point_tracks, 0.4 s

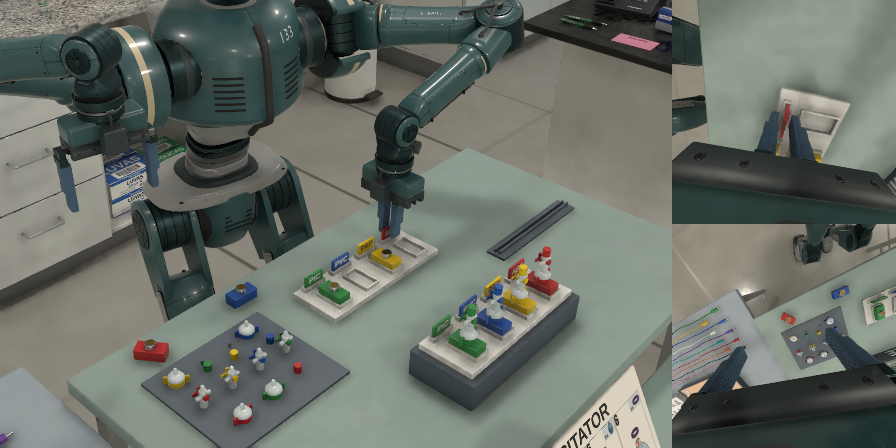R -318 -49 1269, 0 83 55, 83 -31 47, 110. L 99 6 1650, -3 84 54, 73 39 -56, 16. Base. Camera 946, 1 -84 -55
0: (100.3, 112.6, 1.203)
1: (68.2, 202.0, 1.238)
2: (154.3, 175.4, 1.300)
10: (392.5, 170.1, 1.585)
11: (395.9, 230.3, 1.640)
12: (381.2, 222.8, 1.660)
base: (0.000, 0.000, 0.000)

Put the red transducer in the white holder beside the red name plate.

0: (83.6, 125.2, 1.200)
1: (56.1, 213.9, 1.243)
2: (144.6, 186.1, 1.292)
10: (392.5, 169.8, 1.585)
11: (396.0, 230.0, 1.640)
12: (381.2, 222.5, 1.660)
